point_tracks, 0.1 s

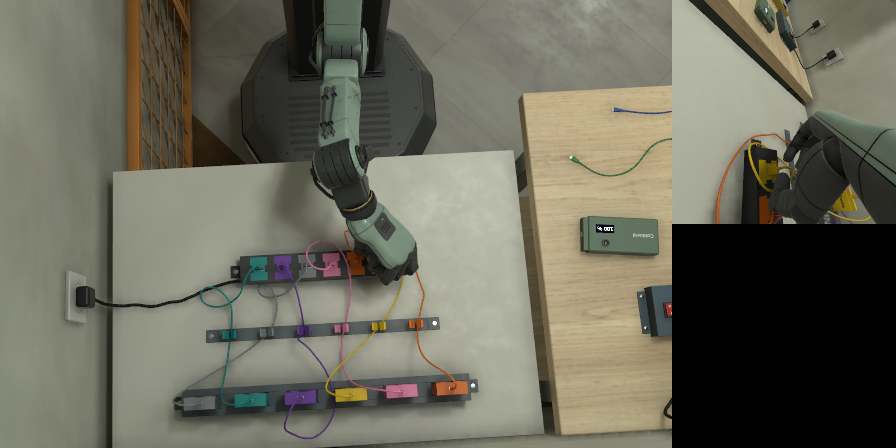R 81 76 1382, -16 54 83, 84 52 -17, 9, tips 22 36 129, 23 77 131, 8 52 89, -14 49 79. Base. Camera 2269, 0 -20 -98
0: (392.8, 229.8, 1.282)
1: (371.9, 259.7, 1.384)
2: (385.1, 268.0, 1.379)
3: (0.022, 0.036, 0.129)
4: (0.023, 0.077, 0.131)
5: (0.008, 0.052, 0.089)
6: (-0.014, 0.049, 0.079)
base: (0.000, 0.000, 0.000)

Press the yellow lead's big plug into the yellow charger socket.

0: (392.3, 229.8, 1.282)
1: (372.5, 260.5, 1.384)
2: (383.4, 267.2, 1.380)
3: (0.022, 0.039, 0.128)
4: (0.024, 0.072, 0.131)
